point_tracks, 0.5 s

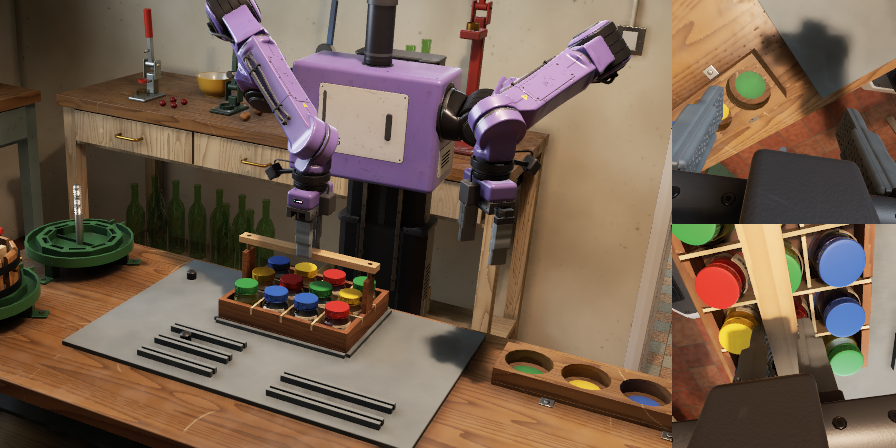R -52 45 1627, -5 93 36, -42 31 -85, 23. L 244 35 1455, -6 93 36, -35 -36 87, 94. Base. Camera 789, 6 -93 -36
0: (309.8, 186.4, 1.583)
1: (312.2, 243.2, 1.645)
2: (301.8, 250.8, 1.609)
10: (489.3, 176.1, 1.412)
11: (464.5, 231.7, 1.504)
12: (498.0, 257.5, 1.405)
base: (0.000, 0.000, 0.000)

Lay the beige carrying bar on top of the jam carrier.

0: (309.6, 191.1, 1.586)
1: (309.3, 249.7, 1.639)
2: (304.5, 253.3, 1.622)
10: (489.2, 175.8, 1.412)
11: (464.4, 231.6, 1.505)
12: (497.9, 257.2, 1.406)
